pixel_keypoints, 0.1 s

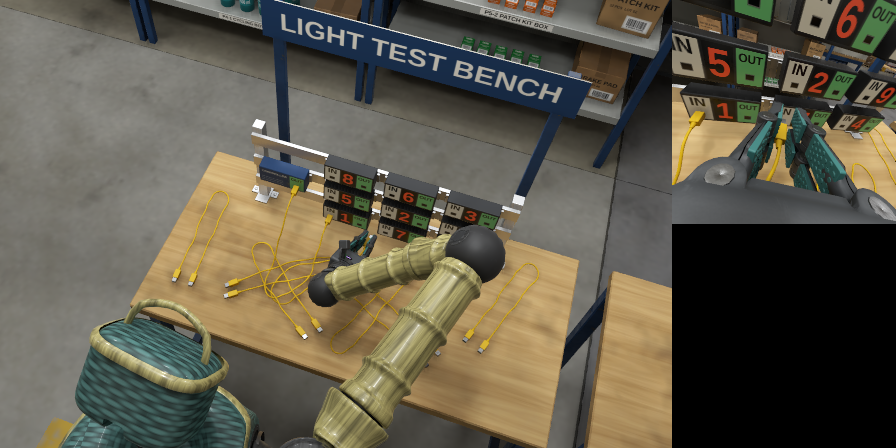R 83 51 1862, 48 -49 73, 85 48 -24, 15. Base. Camera 2591, 3 -54 -84

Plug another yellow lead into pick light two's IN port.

R527557486537516488544520491 B500500500
